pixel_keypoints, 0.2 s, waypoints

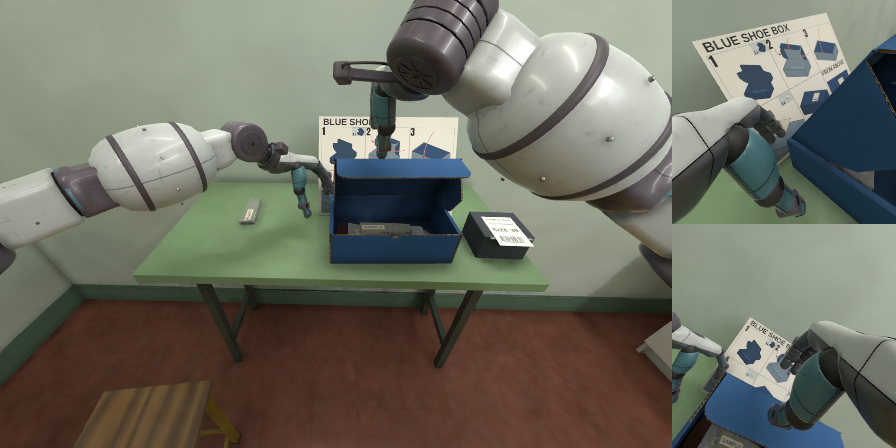R 90 -178 512, 1 51 86, 2 -86 51, 62, tips 21 17 153, 30 99 154, 6 100 154. L -49 -70 726, 37 81 46, -48 59 -65, 99, tips 21 2 153, 30 -117 155, 6 -118 155. Base. Head 2 37. Camera 1253, 0 -80 -60

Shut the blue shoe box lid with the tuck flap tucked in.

R555292519546401513542356518t500500500i500500500m500500500 L468407500476482504495451498t500500500i500500500m500500500 B500500500
